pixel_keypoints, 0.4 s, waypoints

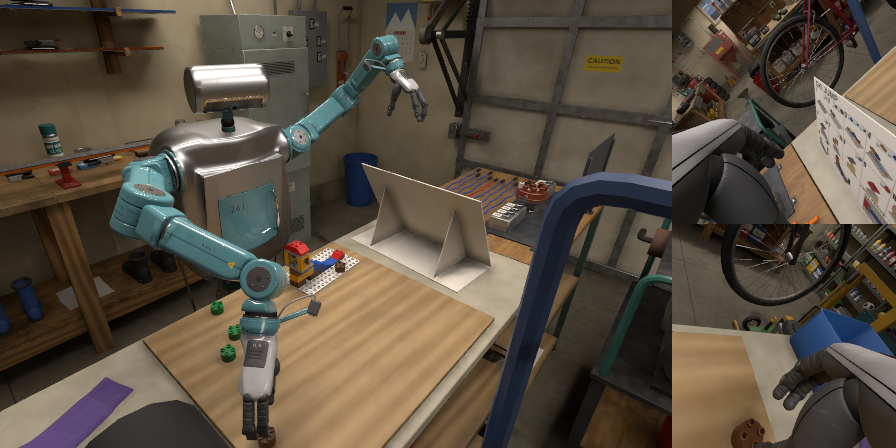R -118 315 648, -1 89 45, -11 45 -89, 44, tips 15 17 124, 24 76 125, 7 76 126. L 220 -350 1253, 0 89 45, -73 -31 61, 96, tips 15 12 123, 21 -106 124, 4 -106 125. Base. Camera 657, 1 -89 -45

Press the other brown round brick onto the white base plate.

R423710507435762509423816502t500501500i500500500m500500500 L570277500552333500582340500 B500500500
